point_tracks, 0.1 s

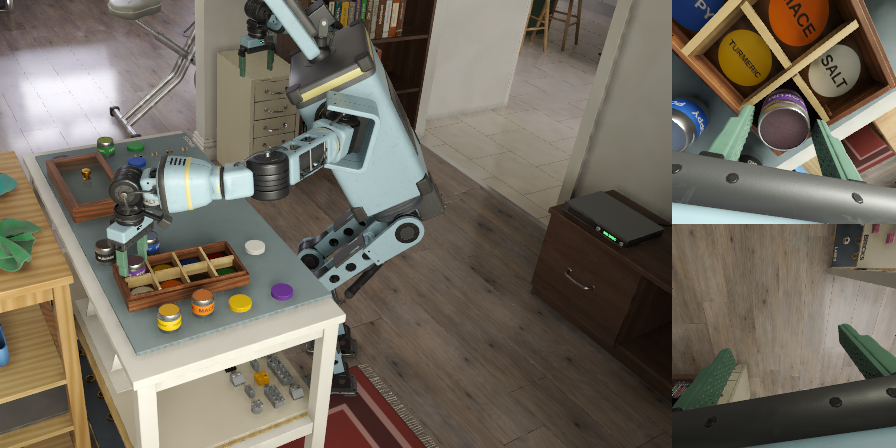R -276 -535 2467, -9 84 54, -71 33 -62, 110. L -476 91 1668, -9 84 53, -38 46 -80, 62. Base. Camera 1072, 9 -84 -53
0: (256.4, 34.9, 2.402)
1: (269.8, 65.3, 2.508)
2: (240.6, 72.5, 2.426)
10: (129.1, 218.7, 1.605)
11: (121.5, 271.0, 1.636)
12: (142.7, 253.3, 1.701)
base: (0.000, 0.000, 0.000)

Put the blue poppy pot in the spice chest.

0: (256.5, 34.9, 2.402)
1: (269.8, 65.3, 2.508)
2: (240.6, 72.5, 2.426)
10: (129.0, 217.6, 1.603)
11: (121.4, 270.0, 1.634)
12: (142.6, 252.2, 1.700)
